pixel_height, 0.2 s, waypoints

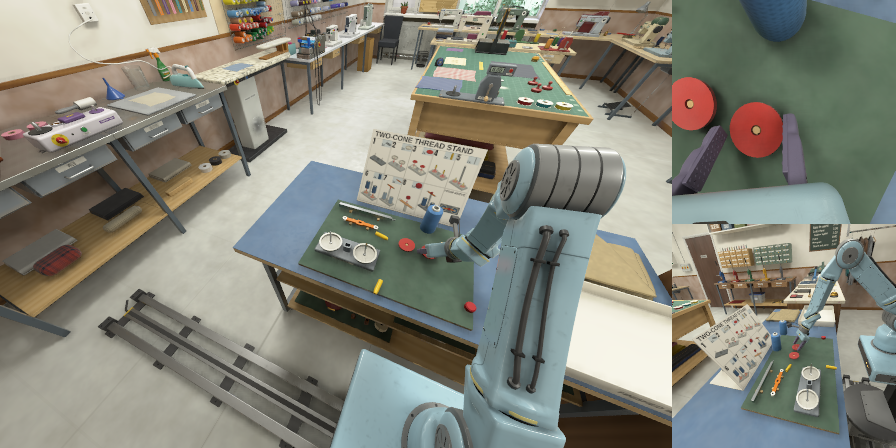R 360 637 461, -7 82 56, 99 0 12, 64. Base. Head 23 48. Camera 676, 0 74 67, 100 0 0

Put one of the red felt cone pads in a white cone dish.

R438248039500500500491 B500500500
